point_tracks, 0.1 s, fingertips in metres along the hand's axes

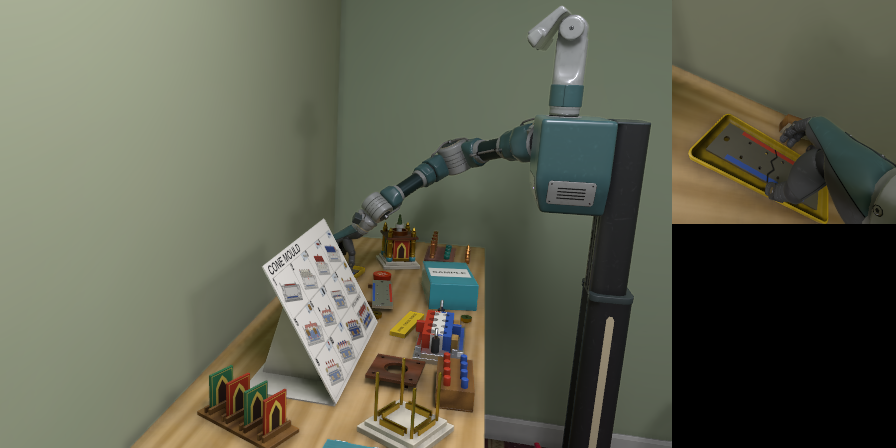R 5 131 1872, -8 99 14, -90 -13 41, 64, tips 15 7 125, 23 86 126, 6 87 126, -10 41 63, -22 40 58. Base. Camera 617, 3 -97 -24
0: (339.9, 227.1, 1.855)
1: (349.3, 268.0, 1.855)
2: (324.5, 263.6, 1.889)
3 thumb: (0.015, 0.007, 0.125)
4 index: (0.023, 0.086, 0.126)
5 middle: (0.006, 0.087, 0.126)
6 ring: (-0.010, 0.041, 0.063)
7 little: (-0.022, 0.040, 0.058)
base: (0.000, 0.000, 0.000)

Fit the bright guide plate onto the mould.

0: (341.5, 227.6, 1.849)
1: (350.4, 268.9, 1.846)
2: (326.3, 263.8, 1.888)
4 index: (0.023, 0.087, 0.126)
6 ring: (-0.010, 0.041, 0.065)
7 little: (-0.021, 0.040, 0.059)
